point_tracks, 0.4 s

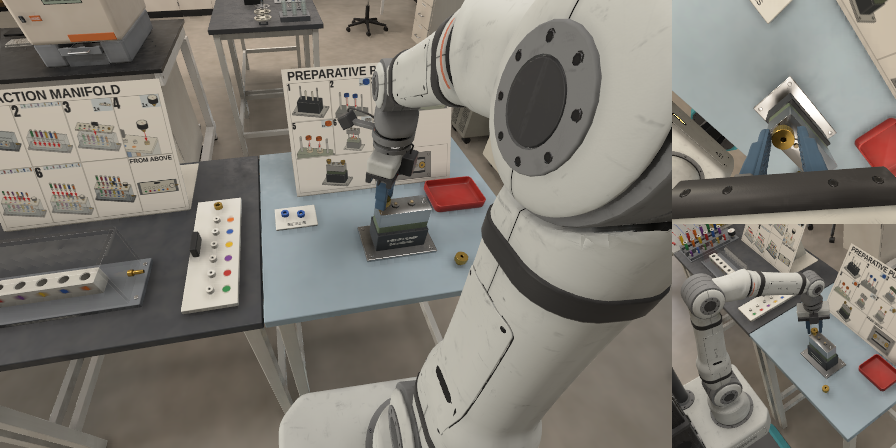R 95 -53 632, 1 67 74, 43 -67 60, 31. Camera 1423, 0 -67 -74
0: (390.6, 144.4, 0.543)
1: (378.9, 204.5, 0.616)
2: (387.6, 188.5, 0.647)

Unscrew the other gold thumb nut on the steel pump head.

0: (391.0, 144.9, 0.542)
1: (374.2, 199.4, 0.626)
2: (392.6, 194.1, 0.636)
